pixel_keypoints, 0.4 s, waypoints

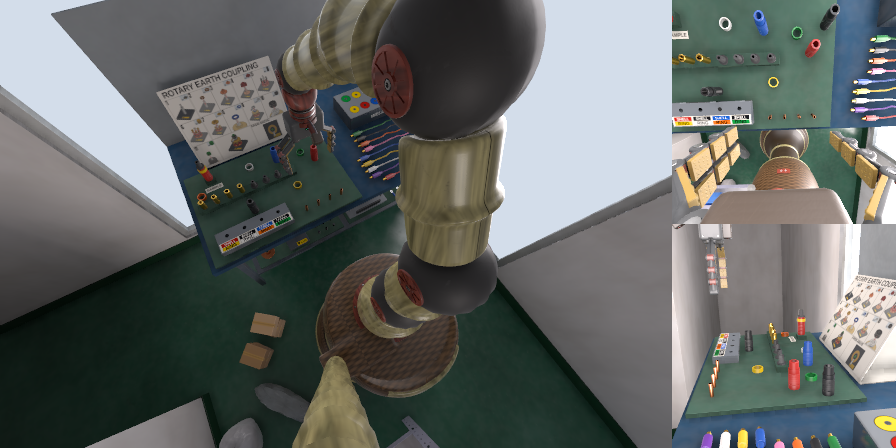R -80 -195 769, 0 42 91, 87 -45 20, 132. Camera 1735, 0 -42 -91

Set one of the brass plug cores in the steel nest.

R451365532443420530470395525
